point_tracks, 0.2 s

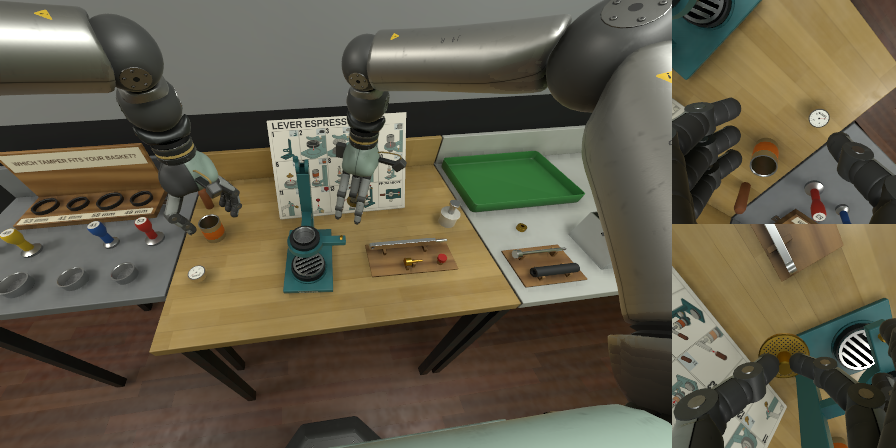R 53 -74 661, -2 65 76, -33 71 -62, 6, tips 0 -13 144, 23 78 145, 0 12 146, -23 78 145. L -262 -17 552, 0 67 75, -68 55 -48, 67, tips 0 43 145, 23 -41 146, 0 -42 147, -23 -41 147. Base. Camera 641, 0 -67 -74
0: (361.0, 152.1, 0.571)
1: (357.8, 190.0, 0.670)
2: (354.9, 196.8, 0.653)
3: (0.000, -0.013, 0.144)
4: (0.023, 0.078, 0.145)
5: (0.000, 0.012, 0.146)
6: (-0.023, 0.078, 0.145)
10: (184.1, 167.5, 0.463)
11: (188.9, 226.6, 0.531)
12: (227.2, 204.3, 0.573)
13: (0.000, 0.043, 0.145)
14: (0.023, -0.041, 0.146)
15: (0.000, -0.042, 0.147)
16: (-0.023, -0.041, 0.147)
base: (0.000, 0.000, 0.000)

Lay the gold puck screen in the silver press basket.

0: (344.9, 148.2, 0.524)
1: (342.9, 190.4, 0.621)
2: (341.4, 196.2, 0.608)
3: (0.000, 0.000, 0.139)
5: (0.000, -0.009, 0.136)
10: (183.7, 167.6, 0.462)
11: (188.7, 226.7, 0.531)
12: (226.8, 204.5, 0.572)
15: (0.000, -0.041, 0.146)
